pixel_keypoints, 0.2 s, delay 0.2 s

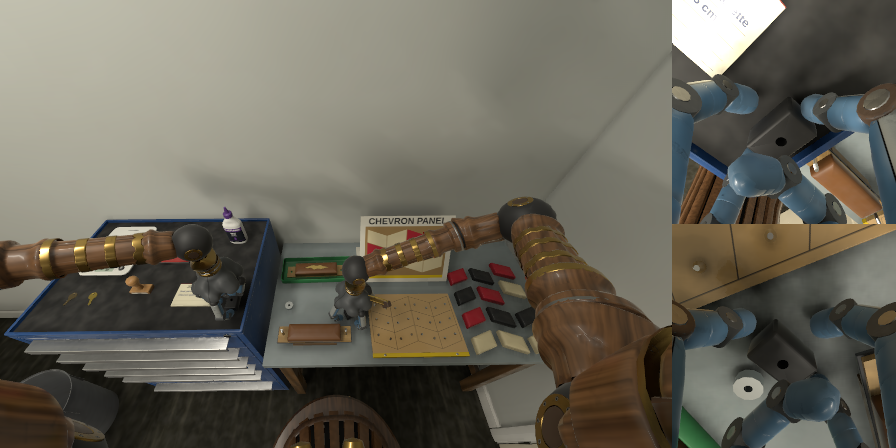R 58 322 876, 0 68 73, -91 31 -28, 70, tips 0 -45 179, 43 0 178, 0 45 179, 25 0 114. L -320 235 739, 0 68 73, -5 -73 68, 51, tips 0 33 179, 43 0 179, 0 -37 180, 26 0 114. Base. Camera 885, 0 -68 -73

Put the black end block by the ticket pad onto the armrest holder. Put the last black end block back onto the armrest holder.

R516607500521624494508633505t500513500i500500500m500488500r500500500 L383581500398599492395624508t500496499i500500500m499505499r500500500 B500500500
